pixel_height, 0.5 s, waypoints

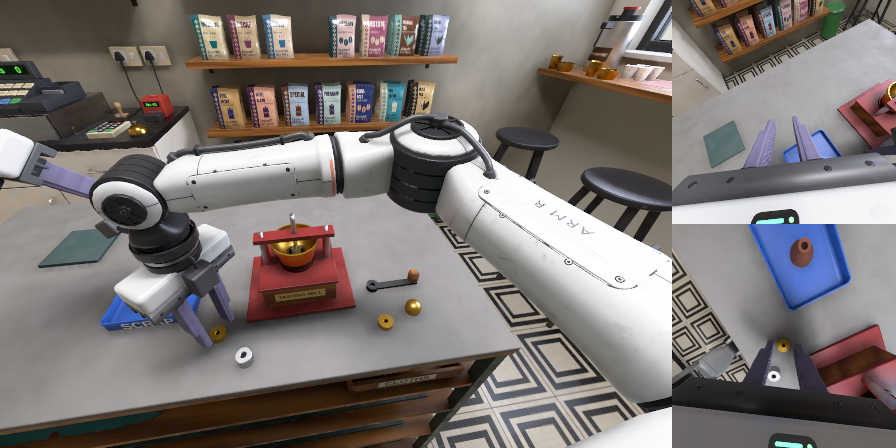R -199 399 229, 1 100 0, 45 0 90, 38. L -384 235 370, 15 79 60, 97 0 -25, 32. Base. Camera 434, 0 63 78, 100 0 0

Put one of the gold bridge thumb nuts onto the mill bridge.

R216332015500500500462 L105194199 B500500500
